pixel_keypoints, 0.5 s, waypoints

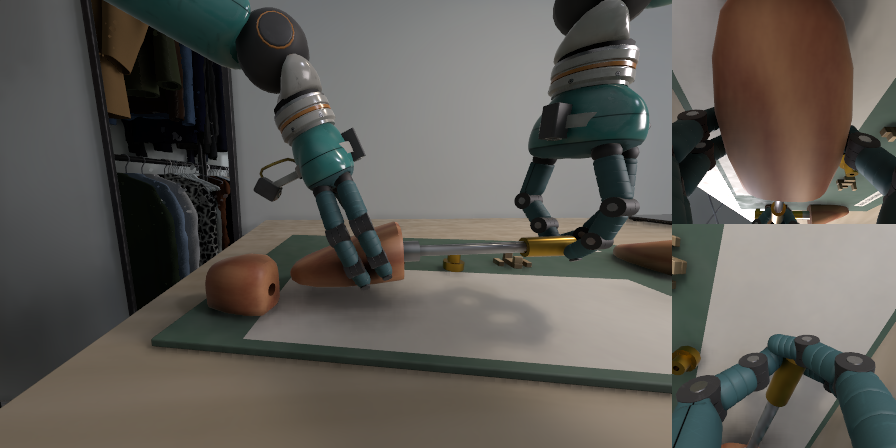R 242 17 272, -2 99 17, 27 17 -95, 0, tips 0 -8 144, 12 -3 142, -12 20 147. L 38 35 289, 43 89 13, 10 -19 98, 74, tips 0 47 145, 12 -45 146, -12 -43 146. Base. Head 0 10. Camera 144, 0 -98 -18

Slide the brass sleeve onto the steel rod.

R731348504701519504721525504t500522487i500491495m500472487 L486398499531529478533562528t500454486i500537491m500538490 B500500500 E500500
